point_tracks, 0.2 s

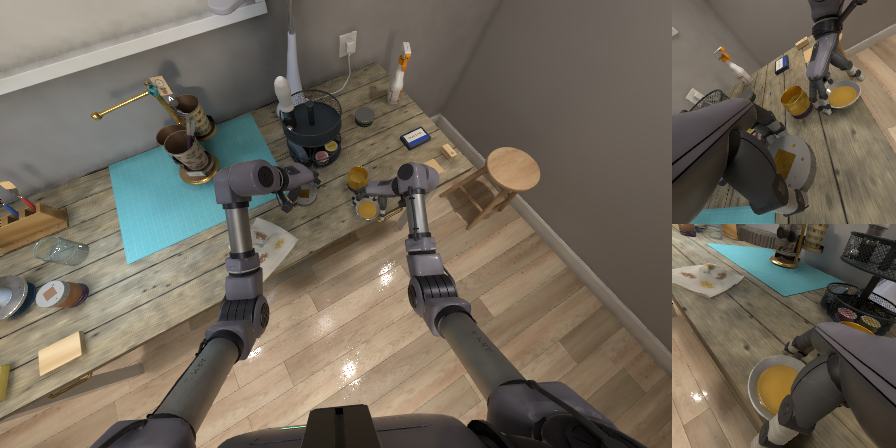R 115 -52 802, -20 63 75, -84 -50 19, 96, tips 15 -12 123, 26 106 124, 5 106 125, -11 40 66, -27 38 60. L -93 -89 683, 0 36 93, -67 69 -27, 67, tips 15 -6 124, 24 -87 125, 5 -89 125, -12 -43 56, -28 -40 51. Base. Camera 754, 0 -36 -93
0: (378.8, 183.0, 0.712)
1: (381.4, 216.6, 0.791)
2: (353.2, 200.8, 0.813)
3: (0.015, -0.012, 0.123)
4: (0.026, 0.106, 0.124)
5: (0.005, 0.106, 0.125)
6: (-0.011, 0.040, 0.066)
7: (-0.027, 0.038, 0.060)
10: (298.3, 170.9, 0.571)
11: (294.0, 203.2, 0.671)
12: (314.3, 184.5, 0.695)
13: (0.015, -0.006, 0.124)
14: (0.024, -0.087, 0.125)
15: (0.005, -0.089, 0.125)
16: (-0.012, -0.043, 0.056)
17: (-0.028, -0.040, 0.051)
base: (0.000, 0.000, 0.000)

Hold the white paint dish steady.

0: (378.8, 183.0, 0.712)
1: (380.8, 216.3, 0.791)
2: (353.8, 201.1, 0.813)
3: (0.015, -0.003, 0.124)
4: (0.026, 0.101, 0.125)
5: (0.005, 0.101, 0.125)
6: (-0.012, 0.040, 0.065)
10: (298.3, 170.7, 0.571)
11: (295.9, 201.5, 0.673)
12: (312.6, 186.0, 0.692)
13: (0.016, -0.025, 0.123)
14: (0.024, -0.078, 0.125)
15: (0.005, -0.078, 0.124)
